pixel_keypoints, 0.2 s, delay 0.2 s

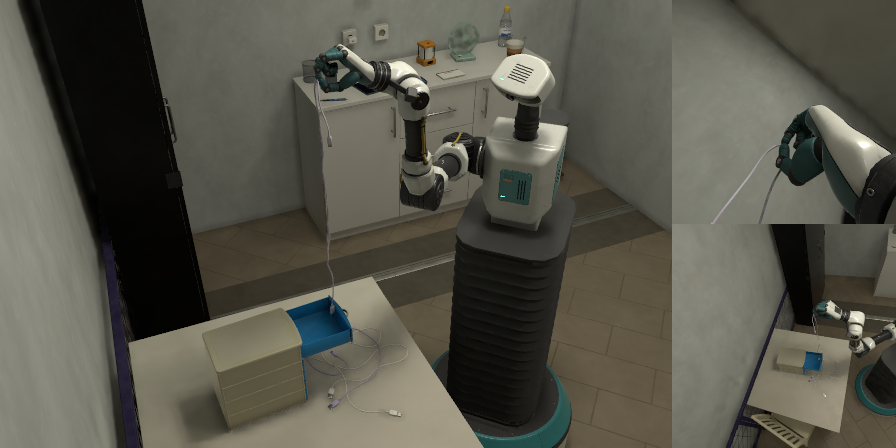R -46 -301 1388, -87 46 -15, -28 -72 -63, 0, tips 18 41 106, 19 54 108, 7 44 67, -10 42 60, -21 40 54. Camera 1415, -5 -82 -57

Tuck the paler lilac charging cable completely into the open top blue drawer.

R527249500t500501499i500498499m500500500r500500500l500500500
